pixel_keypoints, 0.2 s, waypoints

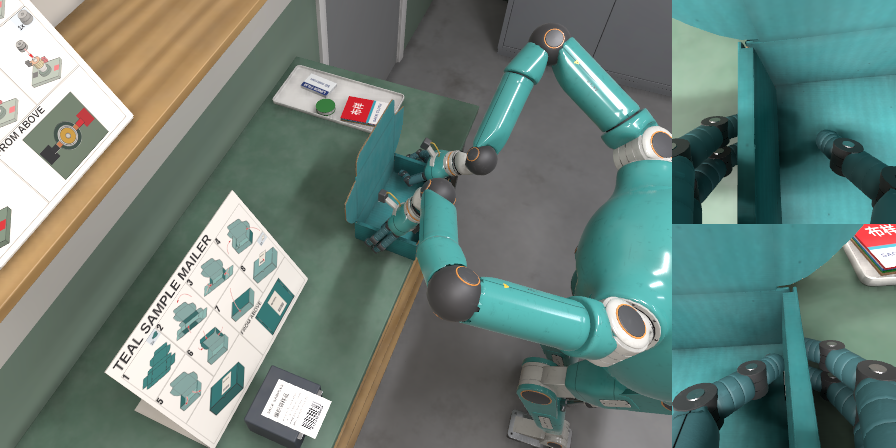R 177 -138 1518, -66 4 75, 47 -76 45, 7, tips 0 -8 143, 12 16 147, -12 17 145. L 104 27 1405, -46 37 81, 52 -62 58, 47, tips 0 34 145, 12 -31 147, -12 -30 147. Base. Camera 1199, -4 -57 -82

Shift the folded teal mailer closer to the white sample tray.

R603407500566422504569414501t500500500i500494498m500498499 L568492505544511501533534503t500496500i500506500m500506500 B500500500
